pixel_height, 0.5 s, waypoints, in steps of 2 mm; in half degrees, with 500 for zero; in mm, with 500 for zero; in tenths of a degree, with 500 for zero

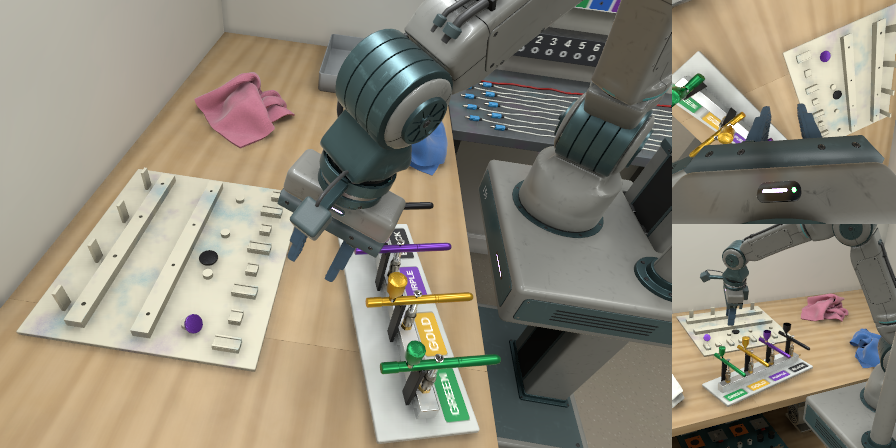R 11 372 321, -21 98 6, -90 -22 38, 38. Base. Camera 1341, 7 70 71, 100 -9 0

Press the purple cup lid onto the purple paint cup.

R236266473537399512500 B500500500
